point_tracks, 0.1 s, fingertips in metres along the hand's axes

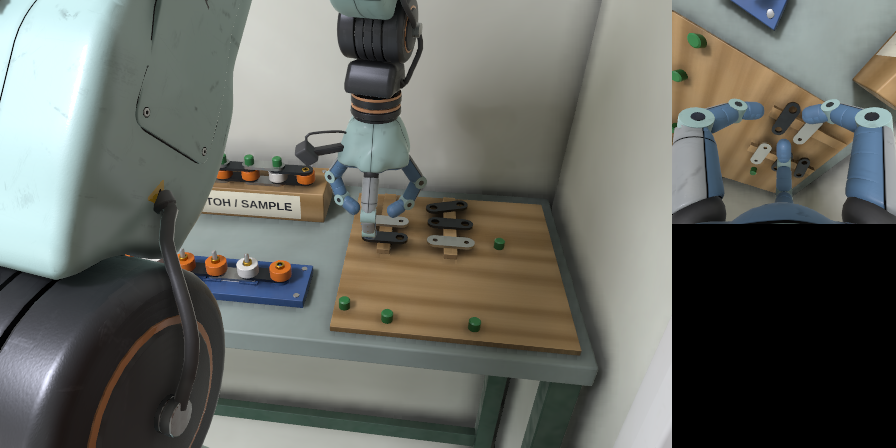R 48 -5 752, 1 84 54, 15 -53 83, 46, tips 0 -33 138, 26 15 132, -26 15 132. Base. Camera 1326, -1 -82 -57
0: (373.9, 136.1, 0.688)
1: (368.9, 232.7, 0.725)
2: (373.4, 206.7, 0.780)
3 thumb: (0.000, -0.033, 0.138)
4 index: (0.026, 0.015, 0.132)
5 middle: (-0.026, 0.015, 0.132)
base: (0.000, 0.000, 0.000)

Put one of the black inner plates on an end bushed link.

0: (383.7, 140.6, 0.700)
1: (378.4, 235.3, 0.737)
2: (382.2, 209.4, 0.792)
3 thumb: (0.000, -0.032, 0.135)
4 index: (0.026, 0.015, 0.131)
5 middle: (-0.025, 0.015, 0.131)
